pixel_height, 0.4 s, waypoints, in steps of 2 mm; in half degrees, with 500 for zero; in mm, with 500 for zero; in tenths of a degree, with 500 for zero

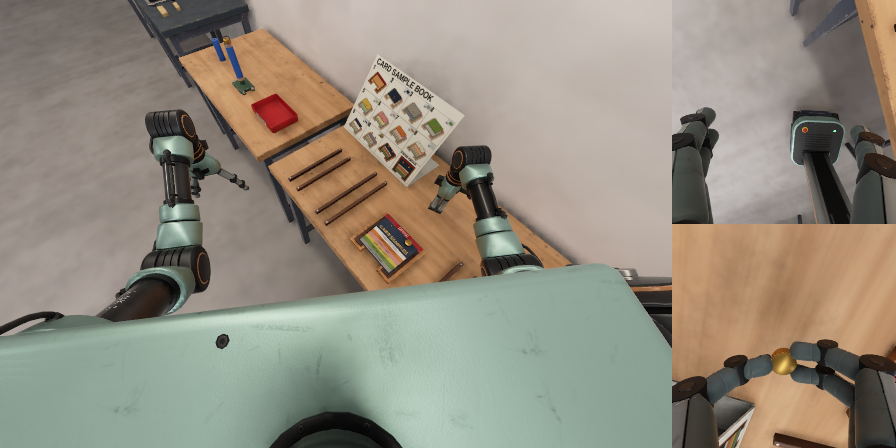R 360 694 420, 1 100 1, -50 2 -86, 14, tips 0 -18 129, 12 13 130, -12 13 130. L -364 587 409, 0 100 0, 99 0 12, 126, tips 0 75 145, 12 -74 147, -12 -74 147. Base. Camera 1609, 0 90 44, 100 0 0

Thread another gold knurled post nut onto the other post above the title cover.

R416211463499491500486t500504498i500495498m500495498 L220188511500500500500 B500500500
